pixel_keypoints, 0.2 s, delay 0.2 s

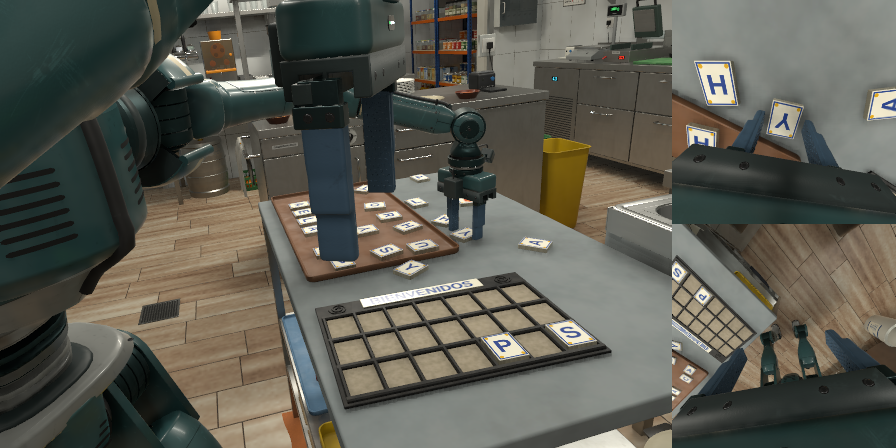R 18 -14 318, 9 93 36, -28 37 -89, 110. L 262 10 983, 9 93 37, 54 27 -80, 53. Base. Camera 404, -9 -93 -36

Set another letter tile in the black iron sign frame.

R510168500 L628422501 B500500500
